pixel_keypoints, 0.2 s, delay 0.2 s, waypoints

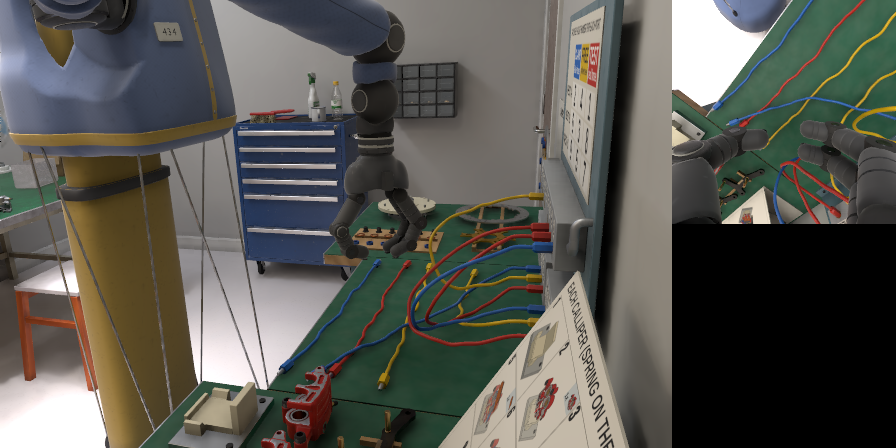R 73 55 954, 4 97 24, 93 -12 34, 35, tips 0 -30 158, 15 28 160, -15 28 160. Base. Camera 499, -5 -96 -29

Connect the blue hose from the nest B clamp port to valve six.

R499523471489621497517626456t500500500i500500500m500500500 B500500500
